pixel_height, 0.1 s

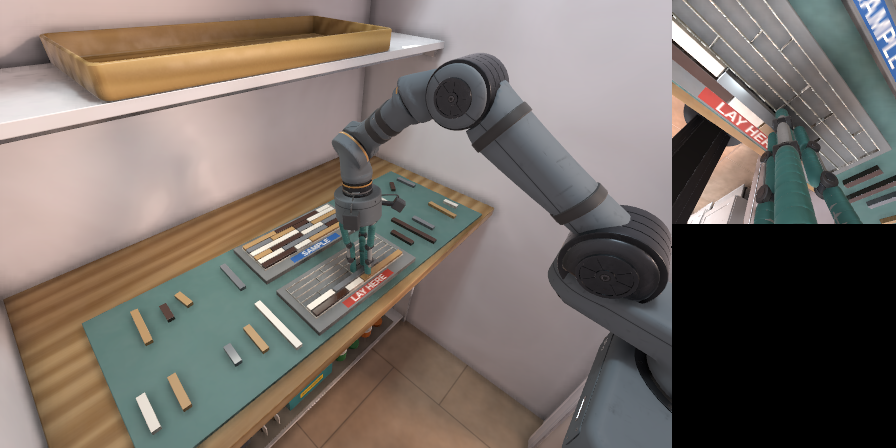R 83 567 580, 12 99 -10, -68 16 71, 24. Camera 612, 2 61 79, 100 -4 0

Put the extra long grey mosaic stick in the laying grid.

R359264044499500501495
